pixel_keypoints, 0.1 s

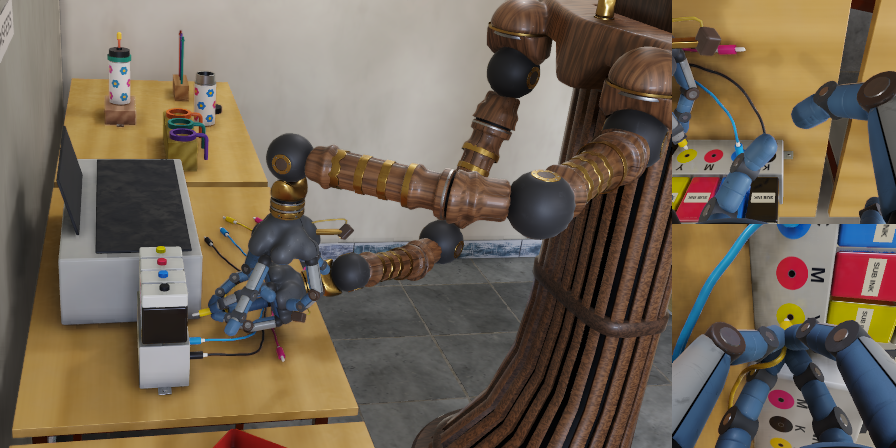R -238 172 1770, -95 25 -18, -29 -91 28, 1, tips 0 -10 178, 11 0 177, 0 11 178, -10 2 179. L -100 145 1585, -9 91 41, 84 29 -46, 26, tips 0 23 163, 145 0 159, 0 -23 163, -144 0 160. Base. Camera 959, 9 -91 -41

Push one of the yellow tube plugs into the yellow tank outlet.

R438604495381631499380621498t500512493i485500491m500483489r519498488 L448529500453623501435612499t500500500i501500499m500500500r497500497 B500500500
